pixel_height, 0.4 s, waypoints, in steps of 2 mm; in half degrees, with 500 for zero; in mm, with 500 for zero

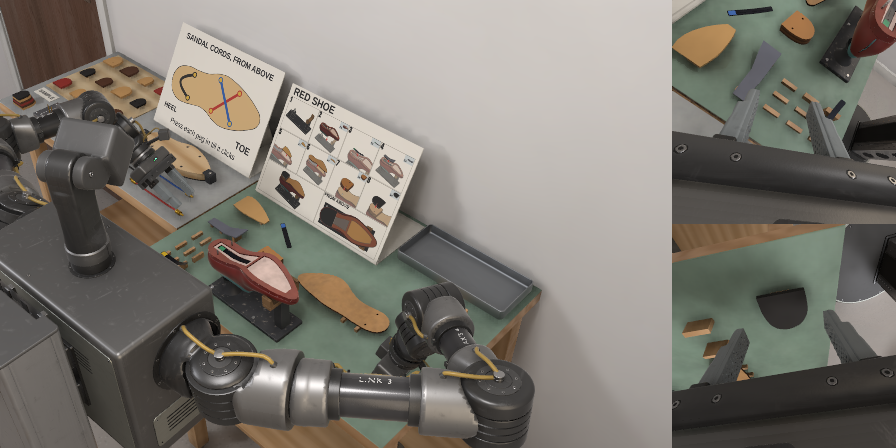R 110 1189 921, -23 95 20, -64 0 -77, 82. L -354 1147 1439, 69 65 -32, -33 -11 -94, 52. Camera 2063, 1 65 76, 100 -1 0

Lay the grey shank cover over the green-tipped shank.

R384383437500500500500 L210191464520522524500
